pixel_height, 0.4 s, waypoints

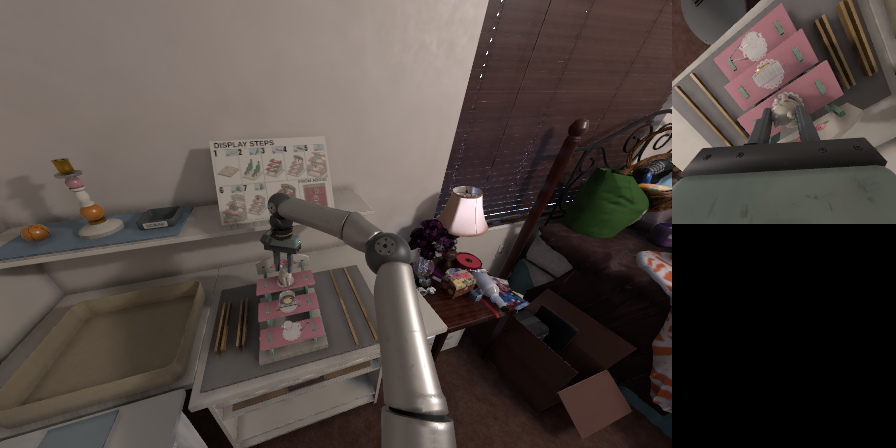R -177 517 583, -4 99 -16, -98 0 22, 33. Camera 745, 0 51 86, 100 0 0

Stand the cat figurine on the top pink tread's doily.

R283267228500500500511
